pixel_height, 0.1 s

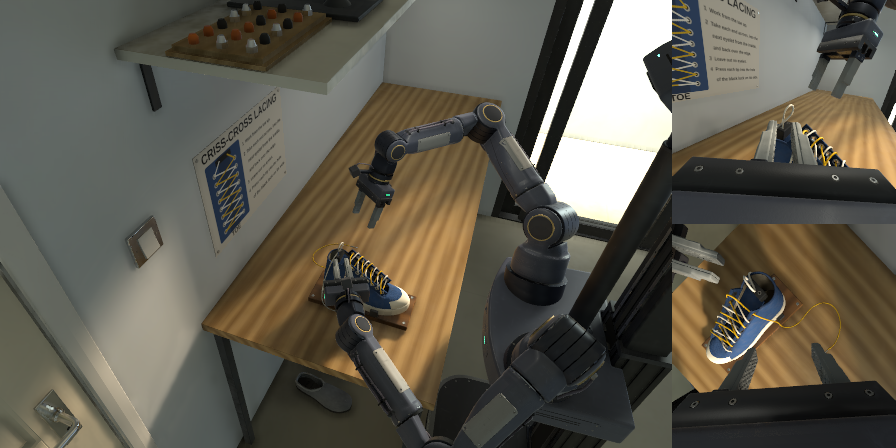R 85 813 983, -28 94 -17, -51 1 86, 69. L 18 850 828, -13 0 99, 99 0 13, 18. Base. Camera 1047, 0 65 76, 100 0 0

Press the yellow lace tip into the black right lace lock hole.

R362215214500514494497 L340267204493500499500 B500500500
